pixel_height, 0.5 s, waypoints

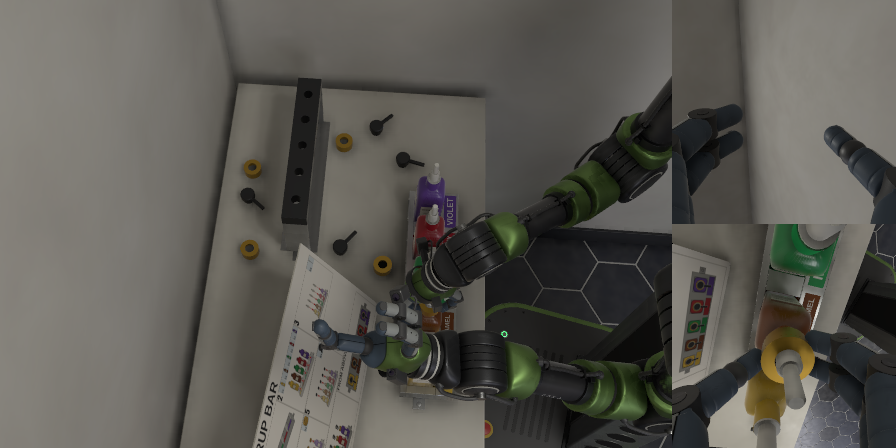R 149 1351 453, 7 100 3, 97 -8 23, 29, tips 0 -23 144, 12 24 146, -12 23 146. L 8 857 264, -47 -88 1, -88 47 2, 63, tips 0 41 146, 12 -40 147, -12 -40 146. Base. Camera 1548, -1 91 41, 100 1 0

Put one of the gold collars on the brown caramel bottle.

R428302195500602500485t500518494i500481494m500484495 L352323691500500500500t500500500i500500500m500500500 B500500500
